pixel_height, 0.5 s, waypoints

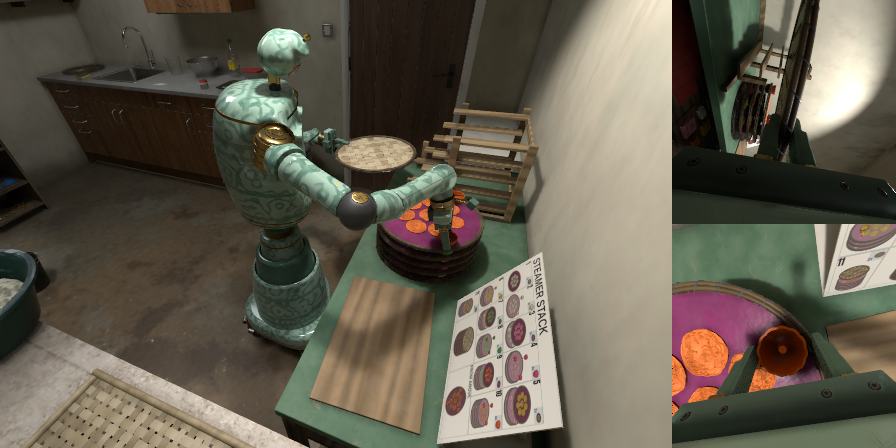R 324 669 756, 25 96 -10, -33 -1 -94, 70. L 27 655 1417, 79 -3 -61, -3 -100 1, 13. Base. Camera 837, -2 62 78, 100 4 0

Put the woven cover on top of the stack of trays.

R441236202504510506500 L345145206499517499487 B500500500
